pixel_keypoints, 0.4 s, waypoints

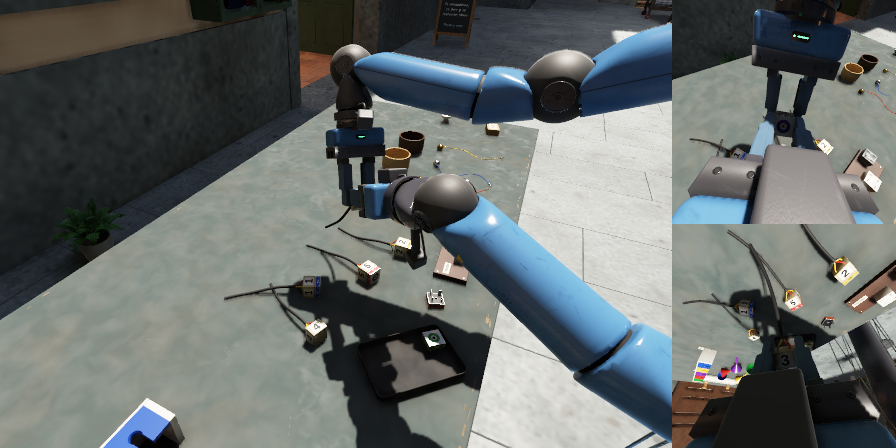R 39 -47 720, 5 98 17, 94 -11 31, 30. L 52 -47 685, -36 -11 93, 93 -10 35, 28. Camera 550, 1 -81 -58

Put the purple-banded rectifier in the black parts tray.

R517359501510462507528460500 L564462489539455489520457496
